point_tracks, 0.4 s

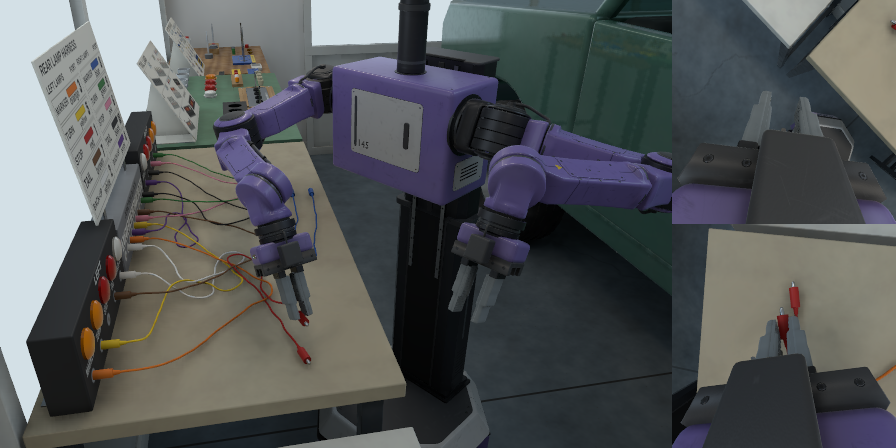R -61 144 942, 28 96 2, -87 26 -42, 12. L 201 129 853, -30 94 16, -70 -33 63, 30. Base. Camera 626, 0 -89 -46
0: (278.2, 240.5, 0.939)
1: (307.1, 306.1, 0.949)
2: (289.7, 312.4, 0.935)
10: (494.8, 233.6, 0.834)
11: (453.8, 301.0, 0.869)
12: (481.9, 315.0, 0.837)
base: (0.000, 0.000, 0.000)

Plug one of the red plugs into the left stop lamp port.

0: (259.1, 227.3, 0.941)
1: (275.8, 297.5, 0.938)
2: (263.8, 299.5, 0.936)
10: (494.8, 233.6, 0.834)
11: (453.8, 301.0, 0.869)
12: (482.0, 315.1, 0.837)
